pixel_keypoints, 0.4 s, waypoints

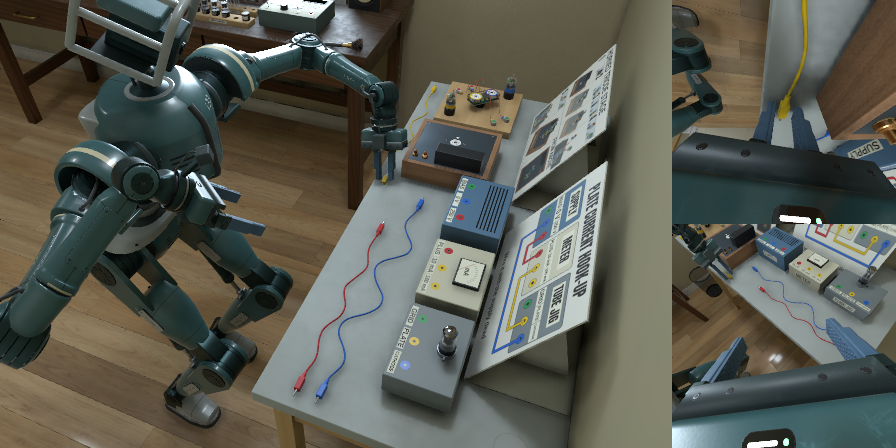R -166 -21 1031, 72 24 65, 48 51 -72, 110. L 129 -129 1499, 4 94 33, 90 10 -42, 24. Base. Camera 964, -2 -72 -69

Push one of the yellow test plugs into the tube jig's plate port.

R350454500 L547358500554426501541425499 B499500500
